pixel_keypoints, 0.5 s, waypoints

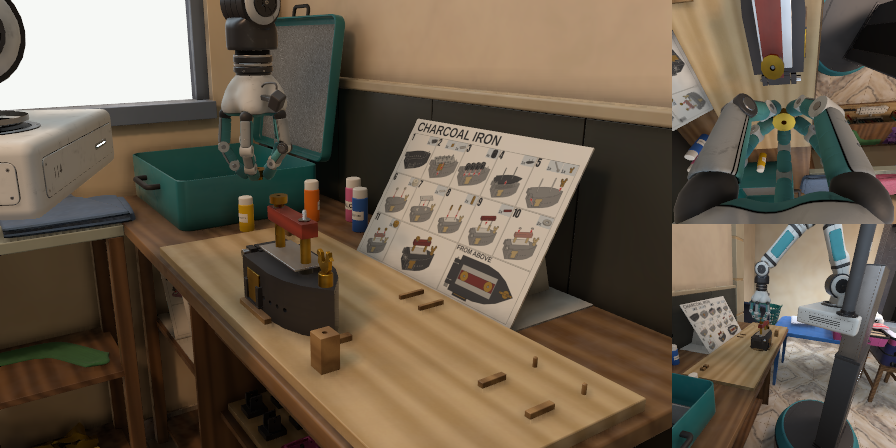R -126 -88 1004, 0 95 30, -88 -13 45, 22, tips 0 -19 146, 18 -6 146, 11 16 146, -11 15 146, -18 -6 146. Base. Camera 428, -1 -96 -29

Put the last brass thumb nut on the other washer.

R457294381468421393449421375t500508496i489505494m493487493r505492496l513504493 B500500500
